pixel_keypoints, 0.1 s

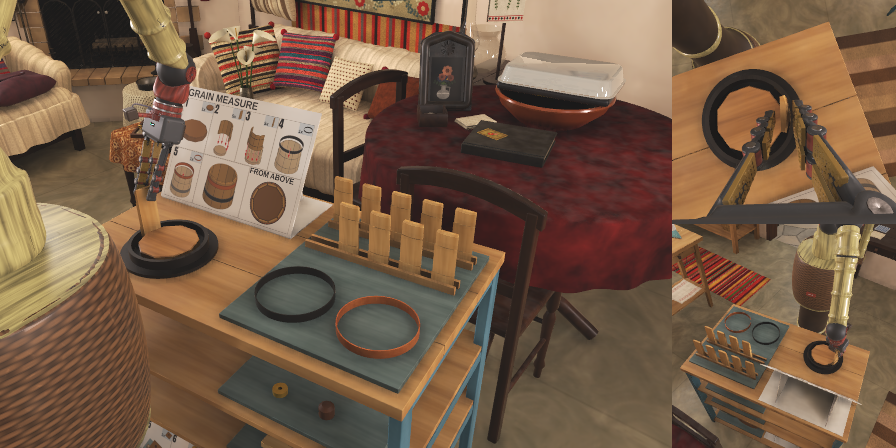R -425 -78 1371, -29 92 25, -67 -38 64, 24. Base. Camera 766, -1 -86 -51

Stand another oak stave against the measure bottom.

R324362494317443494308434494 B500500500
